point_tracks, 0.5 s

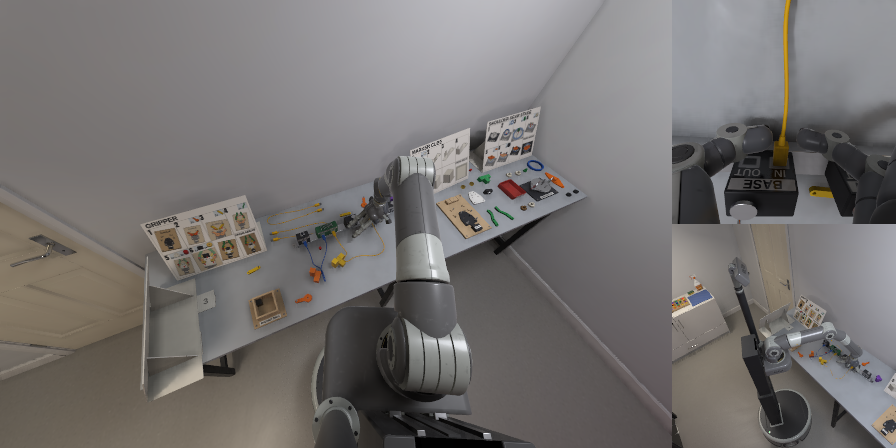R 188 1 1213, -6 57 82, -90 33 -30, 22, tips 0 -23 158, 30 124 158, 0 22 160, -30 125 157. Base. Camera 1045, 0 -56 -83
0: (375.7, 209.1, 1.115)
1: (374.4, 221.9, 1.219)
2: (367.5, 224.6, 1.207)
3: (0.000, -0.023, 0.158)
4: (0.030, 0.124, 0.158)
5: (0.000, 0.022, 0.160)
6: (-0.030, 0.125, 0.157)
base: (0.000, 0.000, 0.000)

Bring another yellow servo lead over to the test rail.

0: (375.5, 208.9, 1.115)
1: (374.0, 221.9, 1.219)
2: (367.7, 224.3, 1.208)
3: (0.000, -0.022, 0.159)
4: (0.030, 0.125, 0.156)
5: (0.000, 0.020, 0.161)
6: (-0.030, 0.126, 0.156)
base: (0.000, 0.000, 0.001)
